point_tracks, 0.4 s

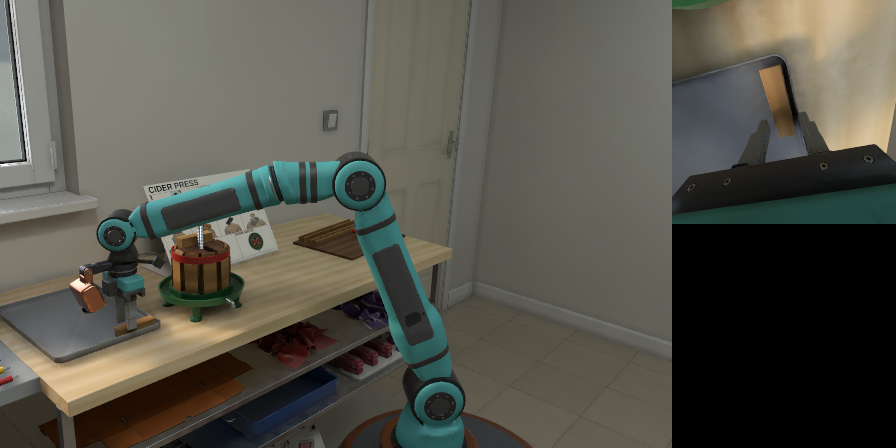R -497 229 1394, -4 96 28, 74 21 -64, 41. Base. Camera 671, 4 -96 -28
0: (121.8, 272.2, 1.360)
1: (118.6, 315.6, 1.413)
2: (131.8, 323.8, 1.374)
base: (0.000, 0.000, 0.000)

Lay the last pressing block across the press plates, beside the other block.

0: (122.2, 275.4, 1.363)
1: (123.2, 321.3, 1.403)
2: (127.7, 324.1, 1.389)
